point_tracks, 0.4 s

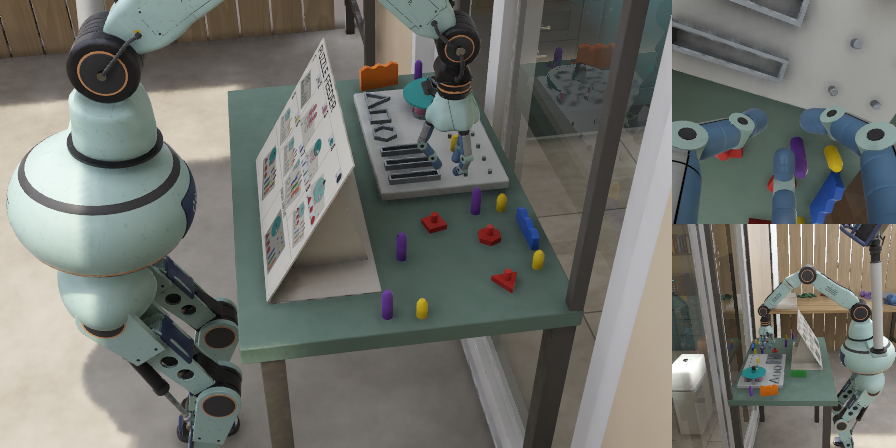R 213 -115 1558, 5 78 63, 100 1 -9, 30, tips 0 -23 147, 20 11 147, -20 12 146. Base. Camera 978, -3 -78 -63
0: (452.1, 105.3, 1.483)
1: (436.0, 161.1, 1.560)
2: (463.0, 161.1, 1.556)
3: (0.000, -0.023, 0.147)
4: (0.020, 0.011, 0.147)
5: (-0.020, 0.012, 0.146)
base: (0.000, 0.000, 0.000)

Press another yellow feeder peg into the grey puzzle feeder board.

0: (444.3, 137.4, 1.407)
1: (428.1, 196.7, 1.479)
2: (455.1, 192.0, 1.486)
